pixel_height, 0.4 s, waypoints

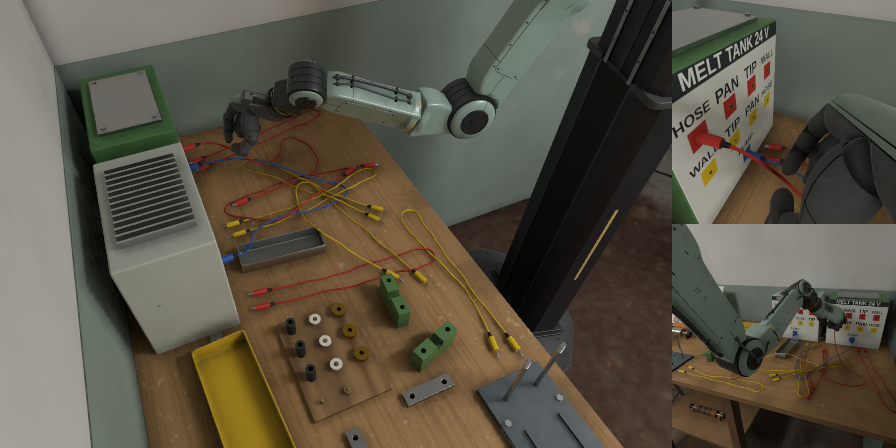R -233 679 843, -46 86 -22, -44 -1 90, 7, tips 22 38 129, 24 74 131, 8 54 84, -13 49 75. Base. Camera 827, 0 74 67, 100 1 0

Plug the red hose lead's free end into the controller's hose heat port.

R249156121500477499499t500500500i500501500m500499506r500499504 B500500500
